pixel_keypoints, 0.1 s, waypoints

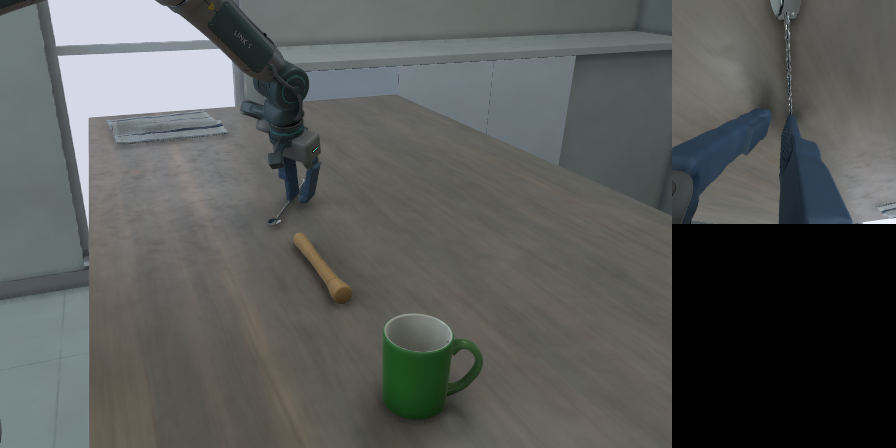R -83 -63 1214, 5 74 67, -85 -32 42, 18. Camera 451, 0 -92 -40

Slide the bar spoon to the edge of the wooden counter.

R408382500427458501412451501
